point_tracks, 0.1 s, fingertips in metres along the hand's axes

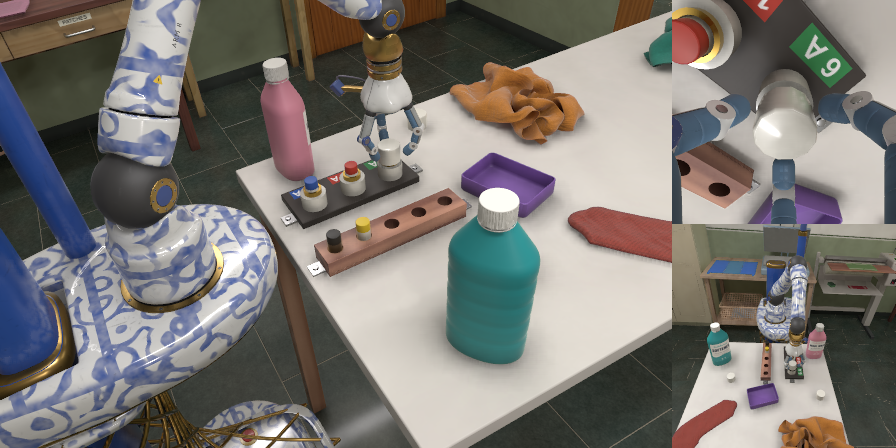R 100 -147 1053, 11 75 65, 75 -49 44, 53, tips 0 -34 147, 30 17 146, -30 17 147. Base. Camera 669, -11 -75 -65
0: (384.6, 87.2, 0.974)
1: (373.9, 153.4, 1.037)
2: (401.5, 136.6, 1.069)
3 thumb: (0.000, -0.034, 0.147)
4 index: (0.030, 0.017, 0.146)
5 middle: (-0.030, 0.017, 0.147)
base: (0.000, 0.000, 0.000)

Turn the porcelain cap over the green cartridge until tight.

0: (385.4, 86.9, 0.973)
1: (382.2, 155.5, 1.027)
2: (394.6, 134.3, 1.076)
